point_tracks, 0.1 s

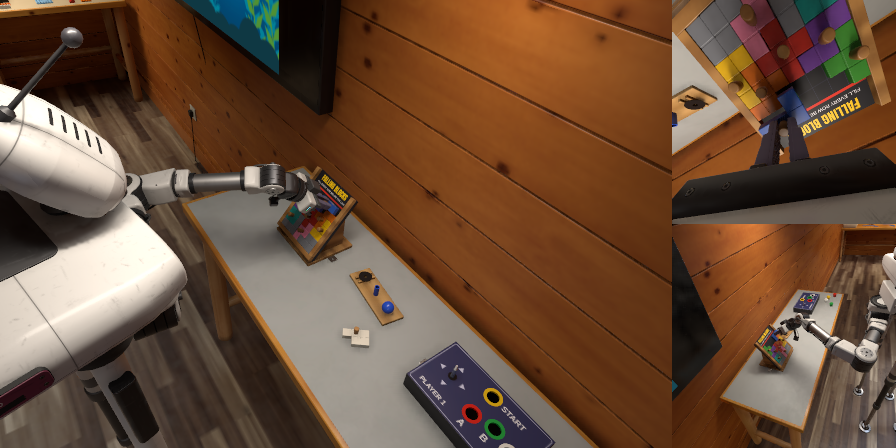R -32 -62 1316, 58 24 78, -34 -80 50, 12. Base. Camera 1006, 8 -75 -66
0: (297.8, 190.3, 1.222)
1: (325.9, 206.4, 1.308)
2: (322.4, 197.9, 1.324)
base: (0.000, 0.000, 0.000)

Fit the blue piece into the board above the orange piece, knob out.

0: (298.3, 190.5, 1.225)
1: (325.7, 205.1, 1.313)
2: (323.4, 199.7, 1.323)
